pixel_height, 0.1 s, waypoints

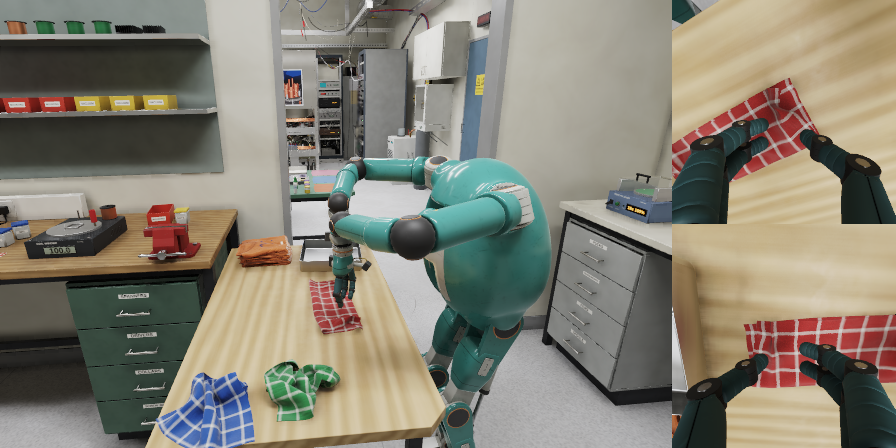R -3 578 1240, -2 100 -1, 18 0 -98, 34, tips 0 -26 145, 12 25 147, -12 25 147. L 14 574 1010, 1 100 2, -38 2 -93, 34, tips 0 26 146, 12 -25 147, -12 -25 147. Base. Camera 668, -1 32 95, 100 2 0

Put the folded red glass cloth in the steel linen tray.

R339269088500500498500t500500500i500500500m500500500 L339296095500534500501t500500500i500500500m500500500 B500500500
